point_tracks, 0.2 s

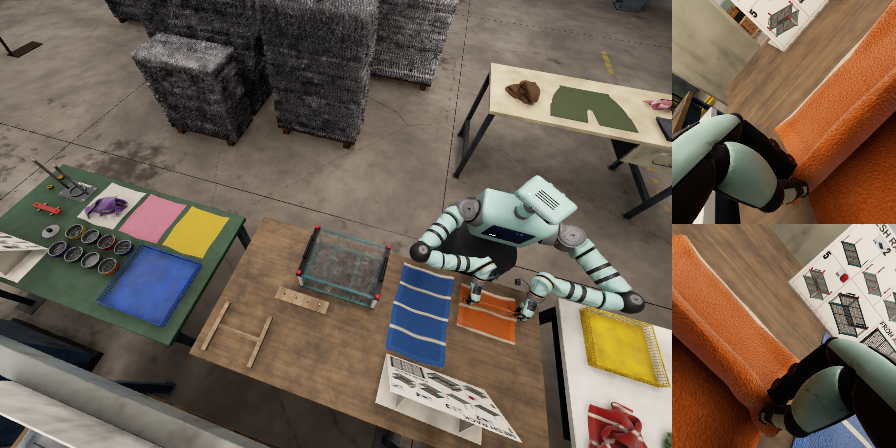R 632 363 1291, -3 55 83, -30 79 -54, 2, tips 13 26 105, 19 40 105, 7 41 106. L 838 420 1260, -3 55 84, 30 -79 53, 1, tips 14 -28 105, 18 -41 105, 4 -42 106. Base. Camera 2125, 2 -53 -85
0: (480.5, 290.8, 1.191)
1: (468.4, 297.4, 1.297)
2: (468.3, 301.8, 1.285)
3: (0.013, 0.026, 0.105)
4: (0.019, 0.040, 0.105)
5: (0.007, 0.041, 0.106)
10: (532.7, 306.4, 1.160)
11: (516.0, 311.7, 1.266)
12: (516.2, 316.1, 1.254)
13: (0.014, -0.028, 0.105)
14: (0.018, -0.041, 0.105)
15: (0.004, -0.042, 0.106)
base: (0.000, 0.000, 0.000)

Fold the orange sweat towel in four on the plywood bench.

0: (479.1, 289.1, 1.210)
1: (467.4, 295.4, 1.317)
2: (467.2, 299.3, 1.306)
3: (0.015, 0.049, 0.096)
4: (0.016, 0.027, 0.098)
5: (0.004, 0.033, 0.101)
10: (530.6, 304.1, 1.179)
11: (514.3, 309.3, 1.286)
12: (514.5, 313.4, 1.276)
13: (0.015, -0.050, 0.096)
14: (0.016, -0.027, 0.098)
15: (0.004, -0.034, 0.101)
